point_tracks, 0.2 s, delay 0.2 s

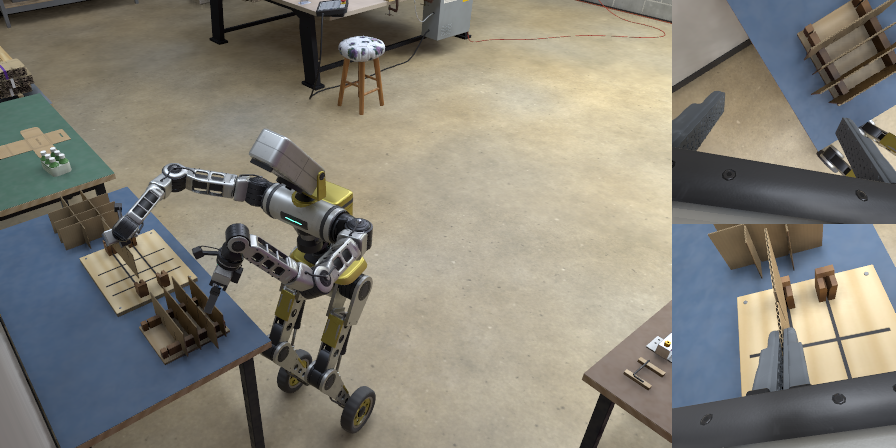R -770 50 2092, -46 18 87, 79 -36 50, 2. L -334 195 1639, -39 76 52, 10 -53 84, 110. Base. Camera 1422, -1 -81 -58
0: (121.1, 231.4, 1.988)
1: (112.8, 238.4, 2.087)
2: (119.0, 236.0, 2.098)
10: (226.7, 262.1, 1.577)
11: (219.9, 279.4, 1.694)
12: (207.2, 309.1, 1.585)
base: (0.000, 0.000, 0.000)

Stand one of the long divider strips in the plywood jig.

0: (121.7, 233.3, 1.992)
1: (113.7, 240.2, 2.091)
2: (119.3, 238.0, 2.101)
